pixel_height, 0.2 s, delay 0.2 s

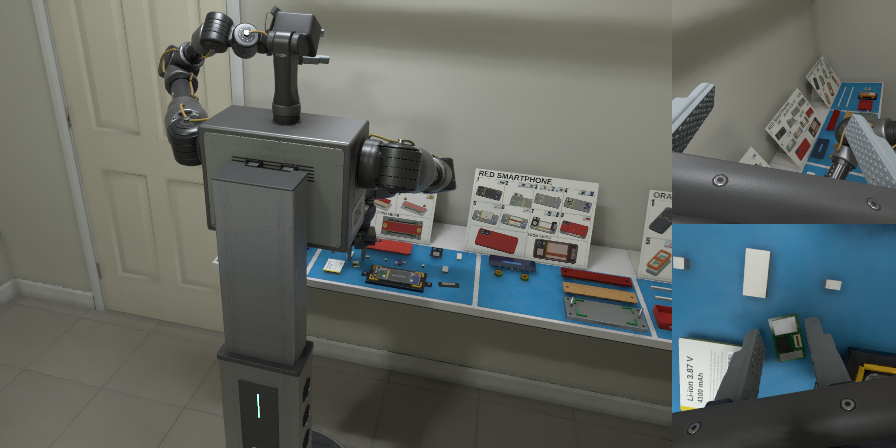R 98 1004 1655, -3 97 24, 100 1 10, 35. L -30 298 1601, 98 7 20, 15 42 -89, 110. Base. Camera 1033, 1 47 88, 100 -3 0

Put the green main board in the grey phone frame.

R355259016500501499500 L321045735
